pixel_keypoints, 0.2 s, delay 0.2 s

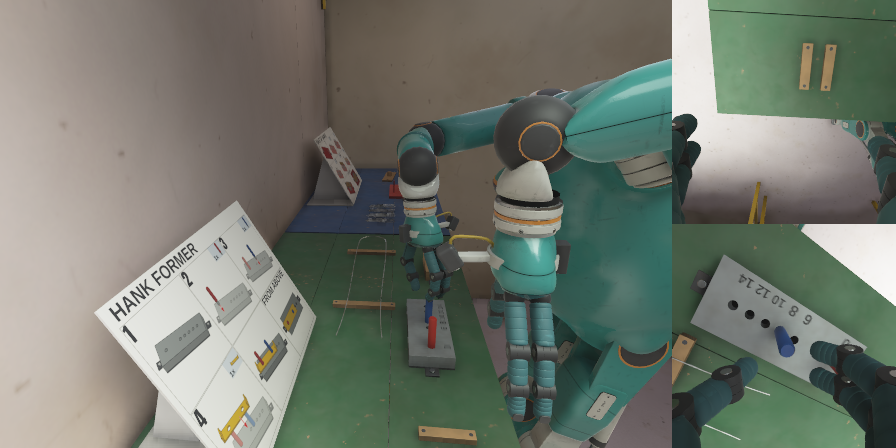R 172 123 812, 10 97 23, 45 16 -88, 40, tips 0 -29 146, 12 28 146, -12 27 147. L 189 142 456, 4 94 33, 14 -33 93, 126, tips 0 75 145, 12 -74 147, -12 -74 147. Base. Camera 494, -3 -94 -33

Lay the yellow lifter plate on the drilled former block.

R558475552552555547565566555t500500500i500500500m500500500 L684542500 B500500500
